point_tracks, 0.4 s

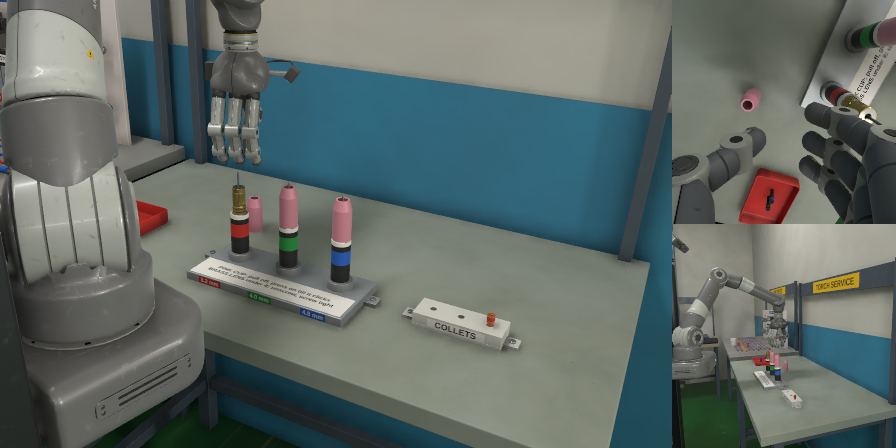R -167 -138 1218, -2 93 38, -17 37 -91, 35, tips 0 -30 176, 30 28 178, 0 28 178, -30 28 178. Camera 570, 3 -91 -41
0: (241.0, 80.6, 1.172)
1: (247.5, 143.1, 1.243)
2: (238.6, 151.1, 1.193)
3: (0.000, -0.030, 0.176)
4: (0.030, 0.028, 0.178)
5: (0.000, 0.028, 0.178)
6: (-0.030, 0.028, 0.178)

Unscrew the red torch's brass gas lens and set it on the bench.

0: (235.9, 79.9, 1.085)
1: (244.2, 146.6, 1.156)
2: (230.7, 155.6, 1.108)
4: (0.030, 0.027, 0.178)
6: (-0.030, 0.027, 0.178)
